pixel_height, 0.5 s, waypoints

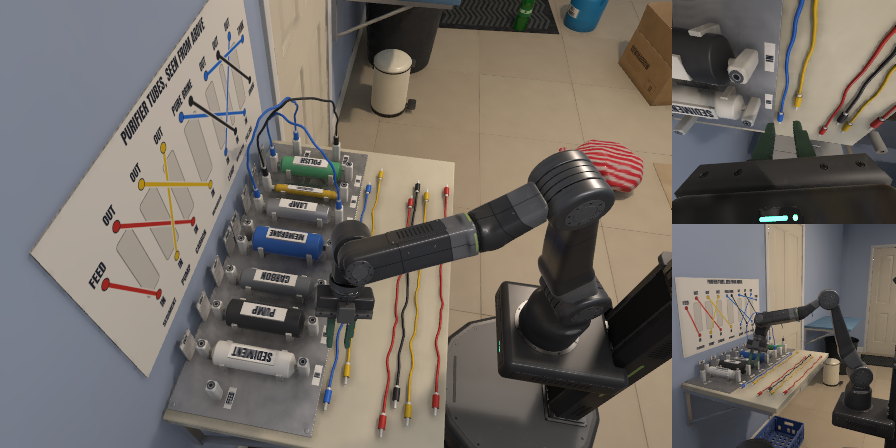R 2 895 388, -12 88 -45, 99 14 2, 25. Base. Camera 999, 0 79 61, 100 0 0

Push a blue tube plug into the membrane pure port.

R328380069467518488500 B500500500
